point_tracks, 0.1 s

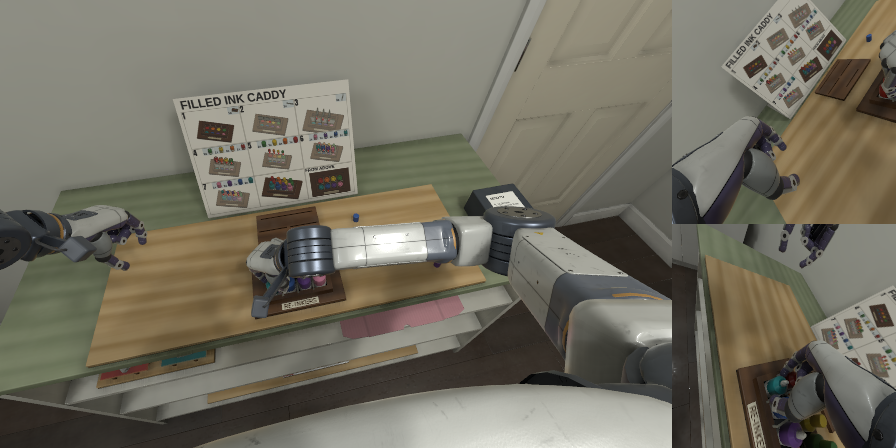R -133 124 633, 0 60 80, -84 -43 33, 18, tips 15 23 124, 16 69 125, 6 45 63, -10 43 56, -22 42 50. L -384 51 569, 0 60 80, -21 78 -59, 25, tips 15 -19 125, 15 -74 125, 6 -43 74, -10 -40 66, -22 -39 59. Base. Camera 1449, 0 -60 -80
0: (260.0, 252.4, 0.537)
1: (278.6, 286.9, 0.626)
2: (264.5, 277.9, 0.639)
3: (0.015, 0.023, 0.124)
4: (0.016, 0.069, 0.125)
5: (0.006, 0.045, 0.063)
6: (-0.010, 0.043, 0.056)
7: (-0.022, 0.042, 0.050)
10: (90.1, 209.6, 0.473)
11: (124.0, 260.4, 0.556)
12: (138.5, 240.5, 0.582)
13: (0.015, -0.019, 0.125)
14: (0.015, -0.074, 0.125)
15: (0.006, -0.043, 0.074)
16: (-0.010, -0.040, 0.066)
17: (-0.022, -0.039, 0.059)
base: (0.000, 0.000, 0.000)

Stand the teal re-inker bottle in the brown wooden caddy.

0: (258.6, 245.0, 0.520)
1: (277.9, 281.6, 0.609)
2: (263.7, 272.7, 0.622)
4: (0.015, 0.069, 0.125)
5: (0.006, 0.044, 0.075)
6: (-0.010, 0.040, 0.067)
7: (-0.021, 0.039, 0.059)
10: (90.2, 209.5, 0.473)
11: (124.1, 260.3, 0.556)
12: (138.5, 240.5, 0.582)
16: (-0.009, -0.040, 0.065)
17: (-0.022, -0.040, 0.059)
